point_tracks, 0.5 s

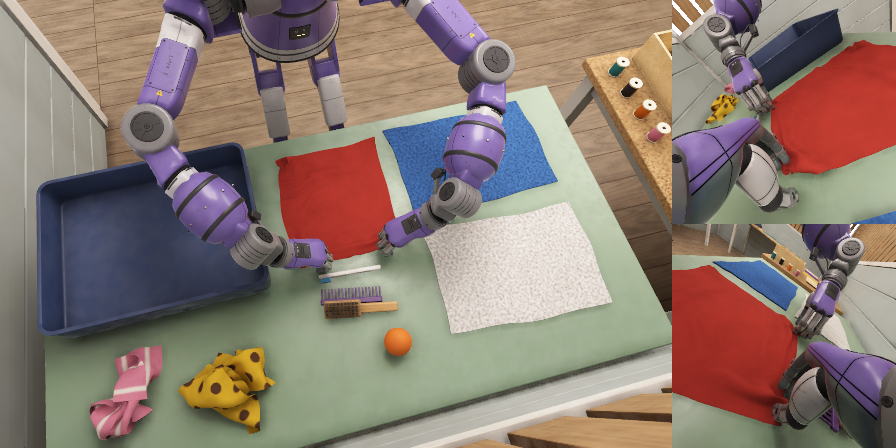R -62 87 1068, 0 37 93, 99 -15 6, 19, tips 15 33 124, 20 69 125, 4 65 125, -12 63 121. L 146 37 1089, -1 37 93, 94 -30 13, 34, tips 15 -23 124, 21 -72 126, 4 -71 125, -12 -72 121. Base. Camera 1040, 1 -37 -93
0: (306.5, 242.9, 0.957)
1: (301.1, 260.6, 1.067)
2: (317.3, 258.0, 1.070)
3: (0.015, 0.033, 0.124)
4: (0.020, 0.069, 0.125)
5: (0.004, 0.065, 0.125)
6: (-0.012, 0.063, 0.121)
10: (402.5, 219.8, 0.977)
11: (405.3, 234.8, 1.093)
12: (384.7, 241.6, 1.086)
13: (0.015, -0.023, 0.124)
14: (0.021, -0.072, 0.126)
15: (0.004, -0.071, 0.125)
16: (-0.012, -0.072, 0.121)
base: (0.000, 0.000, 0.000)

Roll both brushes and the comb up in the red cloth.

0: (304.3, 234.2, 0.913)
1: (288.2, 254.0, 1.023)
2: (326.5, 250.8, 1.026)
3: (0.015, 0.006, 0.125)
4: (0.021, 0.088, 0.126)
5: (0.004, 0.089, 0.125)
6: (-0.013, 0.088, 0.122)
10: (404.5, 214.3, 0.930)
11: (408.4, 229.0, 1.047)
12: (384.9, 239.5, 1.037)
13: (0.015, -0.019, 0.124)
14: (0.021, -0.076, 0.126)
15: (0.004, -0.075, 0.125)
16: (-0.012, -0.076, 0.121)
